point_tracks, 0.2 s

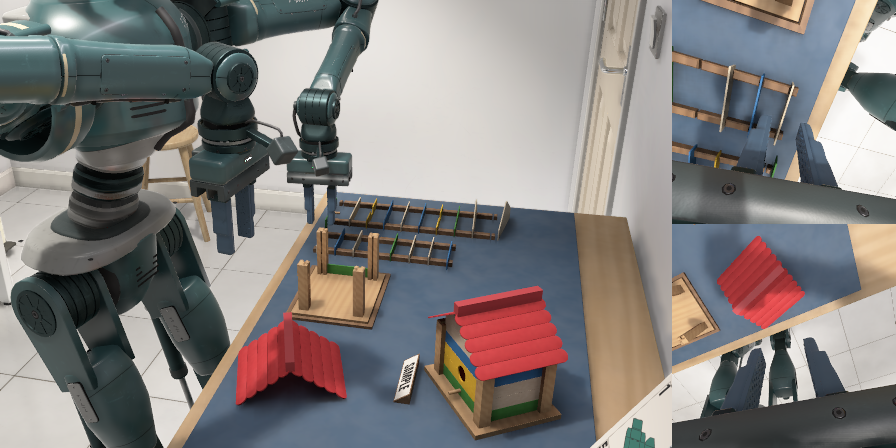R -126 15 959, 1 90 44, -39 41 -82, 40. L -28 -13 1402, 2 90 43, -98 -6 17, 27. Base. Camera 1513, -1 -90 -44
0: (228.3, 144.7, 0.906)
1: (246.6, 225.0, 0.984)
2: (222.7, 244.9, 0.934)
10: (318.4, 154.5, 1.350)
11: (307.6, 215.0, 1.406)
12: (332.6, 216.6, 1.398)
base: (0.000, 0.000, 0.000)

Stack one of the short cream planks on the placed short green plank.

0: (228.4, 144.7, 0.907)
1: (246.7, 225.0, 0.984)
2: (222.8, 244.9, 0.935)
10: (318.6, 162.4, 1.357)
11: (308.0, 222.0, 1.414)
12: (332.5, 224.3, 1.403)
